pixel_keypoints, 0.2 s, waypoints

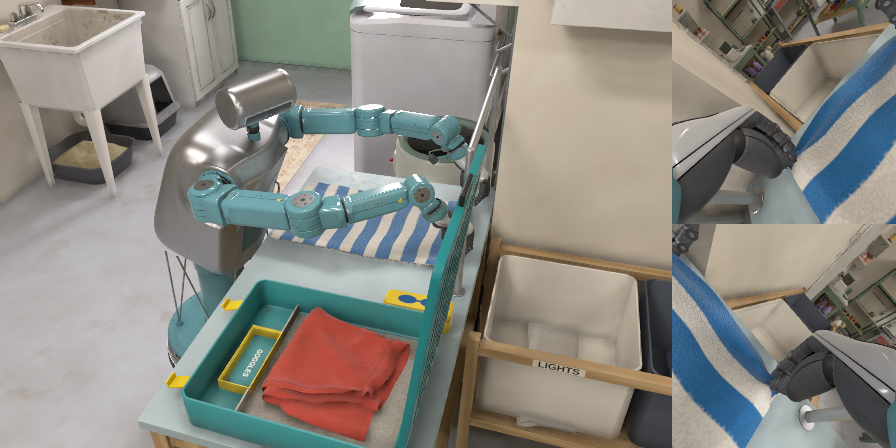R 313 75 1695, 3 82 58, 99 6 -14, 0, tips 17 39 124, 22 54 126, 8 50 125. L 400 -73 1901, 3 81 58, -88 -26 40, 0, tips 18 -43 122, 23 -58 126, 5 -52 123. Base. Camera 1893, -4 -82 -57

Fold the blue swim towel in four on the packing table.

R618476495611532495620533495t503535482i496474487m497488493 L636400496629452496636455496t502473485i496524489m500507496 B500500500
